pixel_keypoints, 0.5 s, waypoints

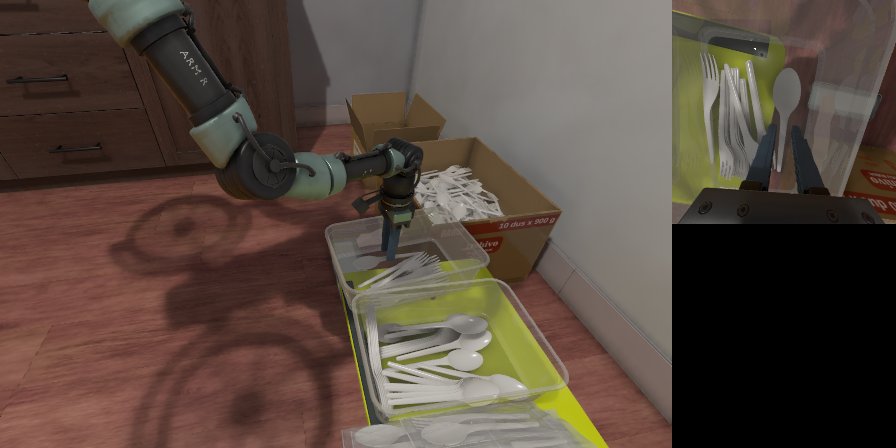R 121 62 770, -1 77 64, -28 -61 74, 21. Camera 836, 0 -77 -64

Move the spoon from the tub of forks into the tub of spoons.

R557486514554555512547537512
